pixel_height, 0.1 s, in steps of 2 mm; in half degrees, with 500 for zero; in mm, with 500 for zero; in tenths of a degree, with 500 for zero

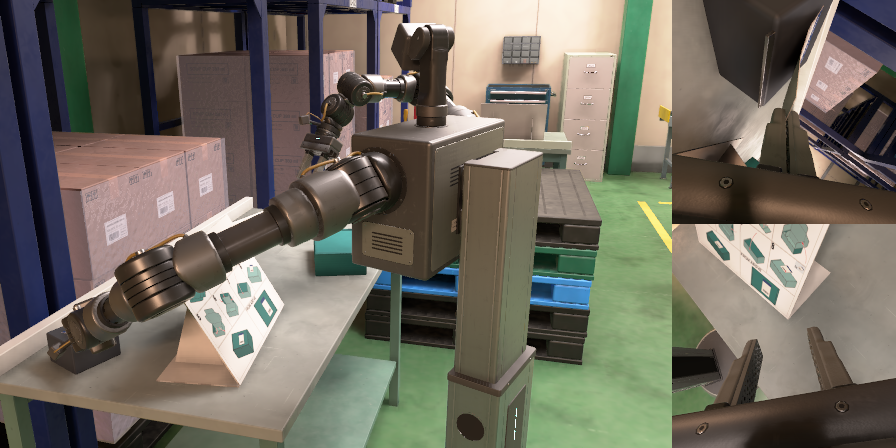R -83 387 1690, -41 82 -40, -71 0 71, 44. L -535 624 1277, -23 38 90, -37 -88 28, 0. Base. Camera 1589, 0 30 95, 100 1 0

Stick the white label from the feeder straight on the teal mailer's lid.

R307176601 L098304504500500500499 B500500500
